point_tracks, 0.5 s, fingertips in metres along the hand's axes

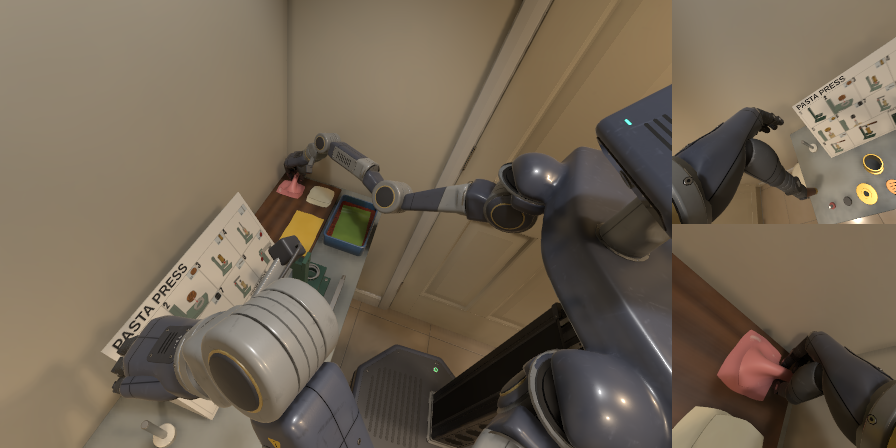R -156 -171 1195, -8 56 82, -94 -31 12, 5, tips 15 30 124, 16 56 126, 6 43 74, -10 40 66, -21 39 59. L -172 173 379, -13 66 74, 96 27 -8, 96, tips 15 12 123, 21 -106 124, 4 -106 125, -13 -107 122, -28 -104 102. Base. Camera 1603, 12 -66 -74
0: (293.2, 154.8, 1.096)
1: (297.1, 179.0, 1.194)
2: (291.1, 177.1, 1.197)
3 thumb: (0.015, 0.030, 0.124)
4 index: (0.016, 0.056, 0.126)
5 middle: (0.006, 0.043, 0.074)
6 ring: (-0.010, 0.040, 0.066)
7 little: (-0.021, 0.039, 0.059)
10: (165.4, 324.8, 0.290)
11: (237.5, 381.5, 0.374)
12: (149.1, 351.6, 0.384)
13 thumb: (0.015, 0.012, 0.123)
14 index: (0.021, -0.106, 0.124)
15 middle: (0.004, -0.106, 0.125)
16 ring: (-0.013, -0.107, 0.122)
17 little: (-0.028, -0.104, 0.102)
base: (0.000, 0.000, 0.000)

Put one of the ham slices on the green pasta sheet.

0: (293.4, 150.3, 1.082)
1: (296.8, 175.0, 1.180)
2: (291.9, 173.5, 1.182)
3 thumb: (0.015, 0.039, 0.125)
4 index: (0.017, 0.047, 0.125)
10: (165.1, 325.0, 0.290)
11: (237.5, 381.5, 0.374)
12: (149.0, 351.6, 0.384)
